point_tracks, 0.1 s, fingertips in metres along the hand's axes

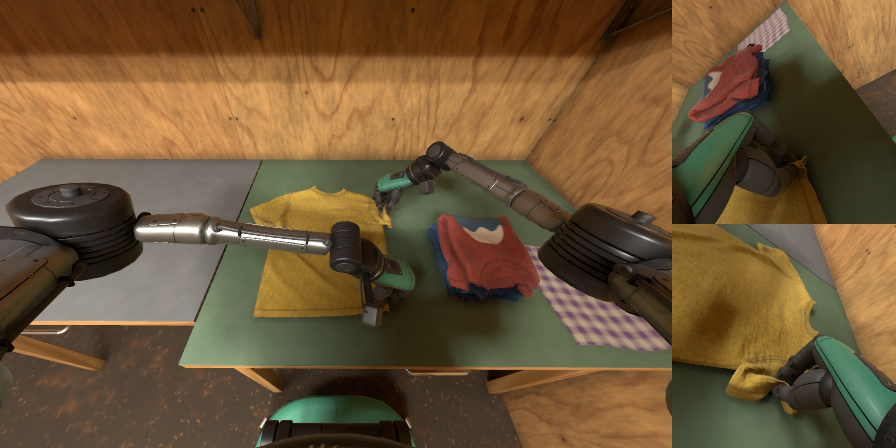R 148 -47 691, -1 68 74, -93 -28 24, 0, tips 15 39 125, 21 53 126, 4 54 126, -13 47 122, -27 49 109. L 119 167 496, 0 68 73, -99 12 -11, 0, tips 15 -33 124, 21 -47 124, 8 -47 125, -12 -47 122, -27 -49 110. Base. Head 0 40. Camera 1293, 0 -68 -74
0: (390.8, 175.4, 0.603)
1: (386.3, 208.6, 0.689)
2: (379.9, 206.9, 0.693)
3 thumb: (0.015, 0.039, 0.125)
4 index: (0.021, 0.053, 0.126)
5 middle: (0.004, 0.054, 0.126)
6 ring: (-0.013, 0.047, 0.122)
7 little: (-0.027, 0.049, 0.109)
10: (400.8, 270.0, 0.408)
11: (384.6, 299.2, 0.495)
12: (393.2, 297.9, 0.497)
13 thumb: (0.015, -0.033, 0.124)
14 index: (0.021, -0.047, 0.124)
15 middle: (0.008, -0.047, 0.125)
16 ring: (-0.012, -0.047, 0.122)
17 little: (-0.027, -0.049, 0.110)
base: (0.000, 0.000, 0.000)
head: (0.001, 0.701)

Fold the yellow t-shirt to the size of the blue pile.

0: (391.1, 174.3, 0.601)
1: (386.7, 207.9, 0.686)
2: (380.3, 206.3, 0.691)
3 thumb: (0.019, 0.073, 0.109)
4 index: (0.019, 0.033, 0.117)
5 middle: (0.005, 0.044, 0.121)
6 ring: (-0.013, 0.047, 0.121)
10: (400.6, 269.4, 0.408)
11: (384.4, 298.9, 0.494)
12: (393.1, 297.6, 0.496)
13 thumb: (0.019, -0.063, 0.111)
14 index: (0.019, -0.031, 0.117)
15 middle: (0.005, -0.039, 0.120)
